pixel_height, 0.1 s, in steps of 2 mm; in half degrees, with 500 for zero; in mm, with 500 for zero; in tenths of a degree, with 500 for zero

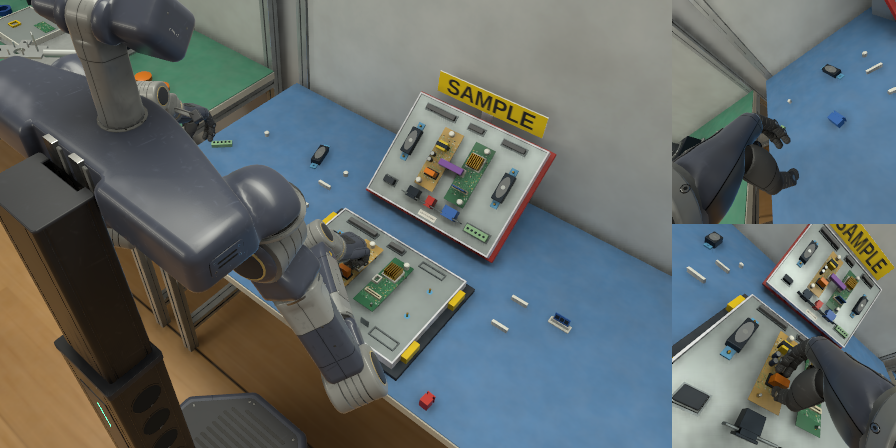R 28 1114 910, 2 100 2, 65 -3 76, 20, tips 15 29 125, 24 64 126, 7 64 125, -10 40 65, -22 39 59. L -340 1027 1251, 0 100 0, -48 0 -88, 40, tips 15 -19 124, 24 -74 125, 7 -74 125, -10 -40 66, -21 -39 59. Base. Camera 1978, 1 73 68, 100 -1 0

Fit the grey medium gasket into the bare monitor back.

R344264435500500500501t500500500i500500500m501501500r500501501l501500500 L200141476500500500501t500500500i500500500m500500500r500500500l500500500 B500500500
